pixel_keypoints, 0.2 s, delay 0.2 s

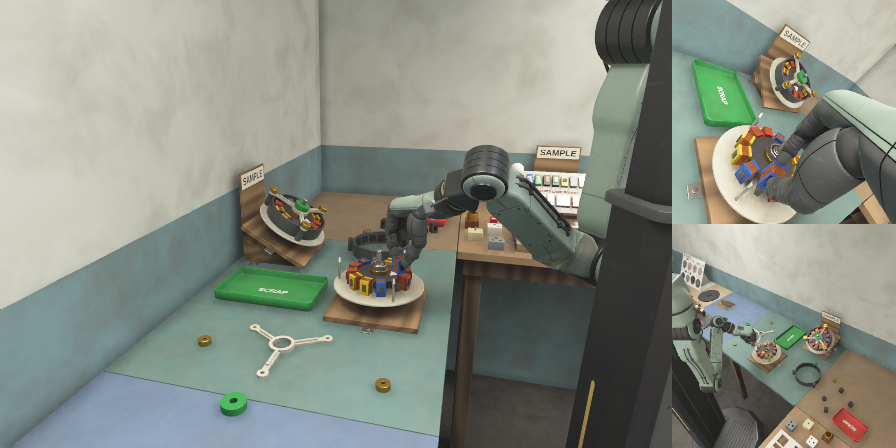R 128 60 927, -13 86 50, -50 -49 72, 8, tips 20 37 148, 21 73 150, 9 54 76, -13 52 67. Base. Camera 512, 0 -95 -32

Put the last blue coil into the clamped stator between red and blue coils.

R579496520570576522565568516t501508498i501492498m500499501r500500500
